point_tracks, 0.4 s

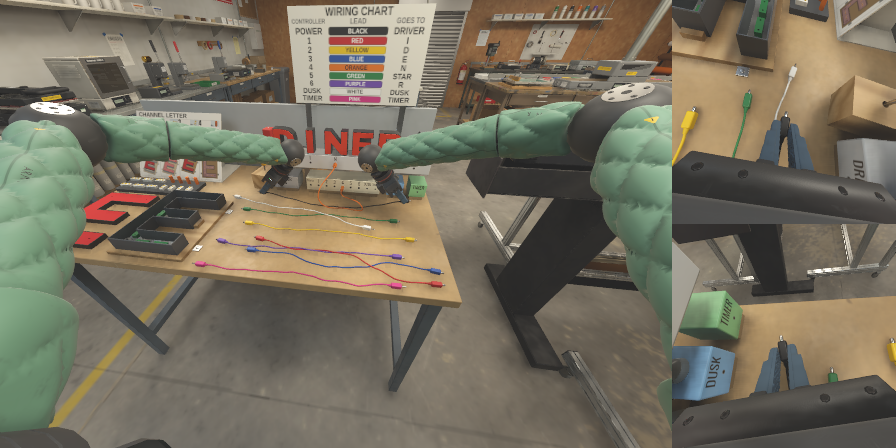R 248 -93 833, 65 56 52, 8 63 -77, 12. L -280 -136 884, -62 50 60, 23 -62 75, 12. Base. Head 8 38. Camera 1371, 0 -78 -63
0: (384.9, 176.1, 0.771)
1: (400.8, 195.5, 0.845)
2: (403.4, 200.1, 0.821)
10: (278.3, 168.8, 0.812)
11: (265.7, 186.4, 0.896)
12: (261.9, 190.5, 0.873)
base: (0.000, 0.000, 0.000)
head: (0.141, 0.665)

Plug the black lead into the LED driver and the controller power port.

0: (384.7, 177.7, 0.648)
1: (401.1, 198.8, 0.730)
2: (404.1, 202.1, 0.715)
10: (264.1, 170.1, 0.685)
11: (254.3, 188.9, 0.778)
12: (250.4, 191.9, 0.764)
